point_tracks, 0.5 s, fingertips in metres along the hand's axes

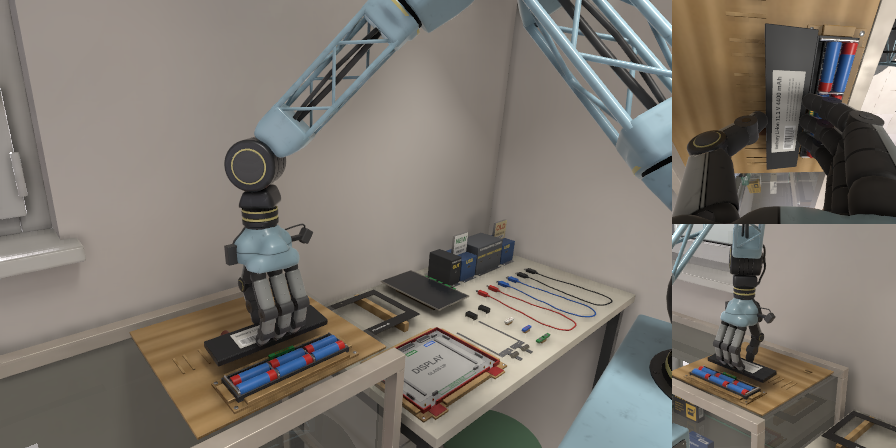R -120 170 782, 2 96 27, 62 20 -76, 43, tips 0 -35 175, 30 32 178, 0 32 178, -30 32 178. Camera 465, 1 -95 -31
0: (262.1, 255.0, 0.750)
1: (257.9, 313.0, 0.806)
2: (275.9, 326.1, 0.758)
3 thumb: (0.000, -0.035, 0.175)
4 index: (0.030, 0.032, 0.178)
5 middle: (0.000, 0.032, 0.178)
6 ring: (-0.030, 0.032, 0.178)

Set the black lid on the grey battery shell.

0: (266.9, 257.4, 0.740)
1: (265.6, 319.7, 0.785)
2: (280.0, 328.6, 0.748)
3 thumb: (0.000, -0.028, 0.173)
4 index: (0.030, 0.028, 0.177)
5 middle: (0.000, 0.027, 0.177)
6 ring: (-0.030, 0.027, 0.177)
